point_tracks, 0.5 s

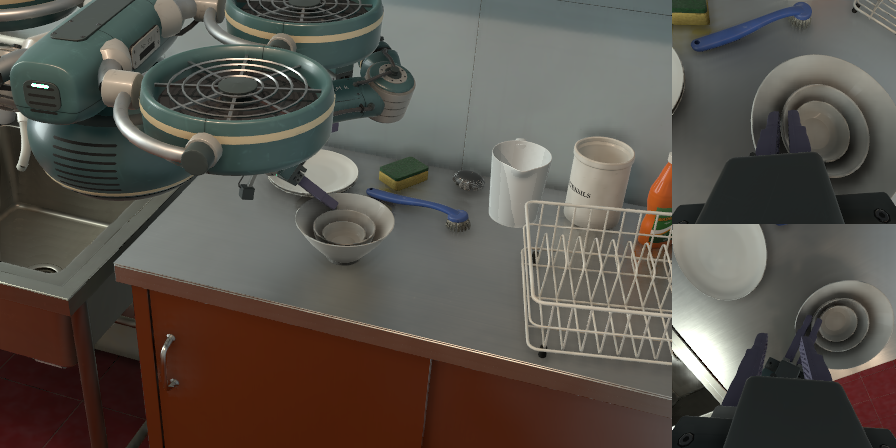R -18 -198 1769, -9 81 59, 59 51 -62, 35. L -13 -43 1809, 69 52 50, 44 24 -87, 8. Camera 1031, 3 -84 -54
0: (330.7, 61.8, 1.699)
1: (317.1, 112.7, 1.786)
2: (334.0, 125.5, 1.753)
10: (283.7, 166.5, 1.750)
11: (331.3, 202.3, 1.797)
12: (325.1, 199.1, 1.821)

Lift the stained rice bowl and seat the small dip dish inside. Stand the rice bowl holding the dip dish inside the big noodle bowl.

0: (330.6, 61.7, 1.699)
1: (317.0, 112.6, 1.786)
2: (333.9, 125.4, 1.753)
10: (274.0, 124.2, 1.713)
11: (326.3, 163.3, 1.747)
12: (313.3, 157.8, 1.797)
